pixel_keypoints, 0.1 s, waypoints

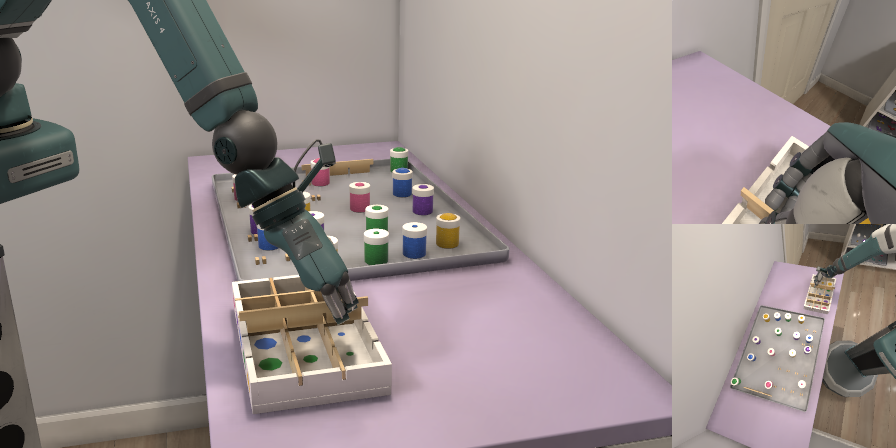R 11 104 917, 31 70 65, 36 54 -76, 1, tips 12 28 126, 20 45 119, 5 43 112. Base. Camera 504, -2 -93 -37

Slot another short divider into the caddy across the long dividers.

R476533505506625501511637505t500502500i500501500m500499500 B500500500
